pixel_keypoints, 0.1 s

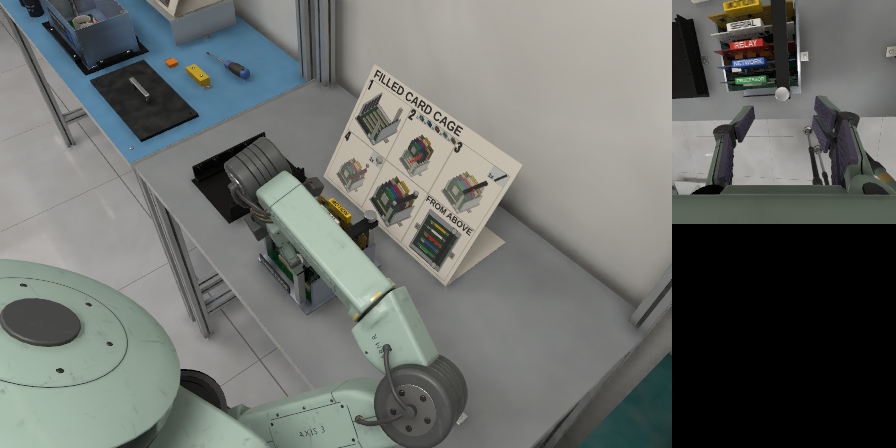R -82 37 981, 10 45 89, 56 72 -42, 75. Base. Camera 989, 0 -65 -76

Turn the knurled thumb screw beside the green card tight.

R429501469428490482470579475 B500500500
